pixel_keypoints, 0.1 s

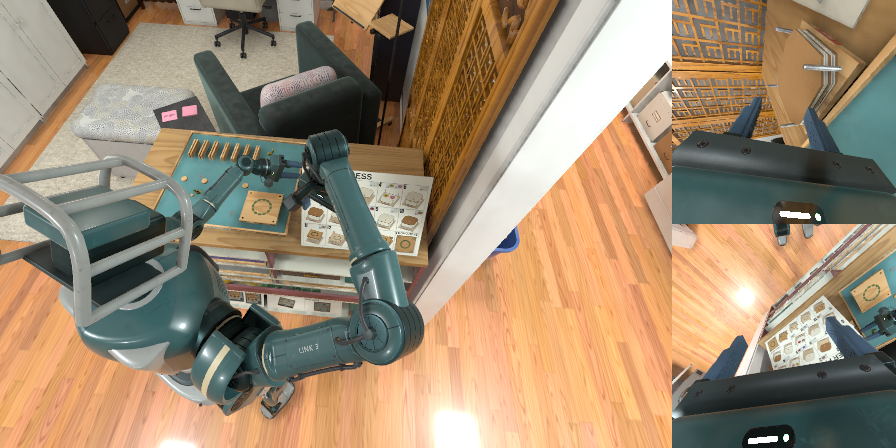R -18 -16 748, -1 52 85, -82 -49 29, 110. L -142 -207 1307, 91 2 42, -38 45 81, 60. Base. Camera 1952, 1 -52 -85

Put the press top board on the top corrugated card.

L430409486459423487465404486 B500500500
